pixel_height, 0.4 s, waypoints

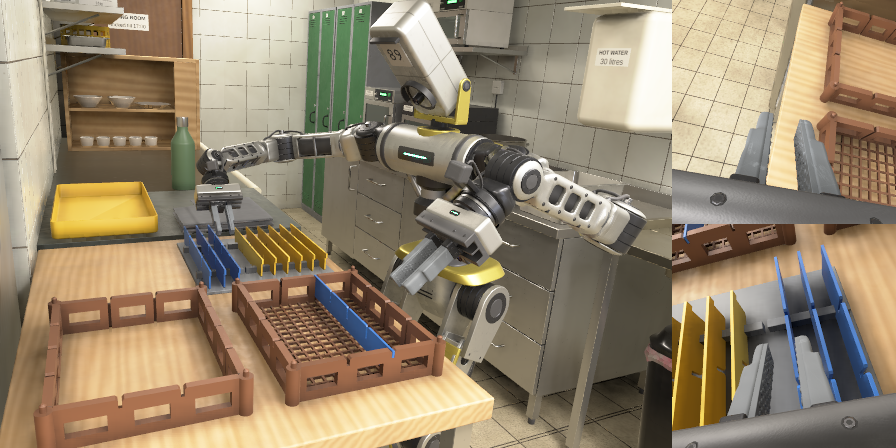R -247 400 1286, 31 63 -71, -92 0 -40, 20. L 108 269 681, -69 64 -33, -43 0 90, 20. Base. Camera 497, 2 28 96, 100 -6 0

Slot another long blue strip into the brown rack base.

R221229091500500500500 L406279228 B500500500
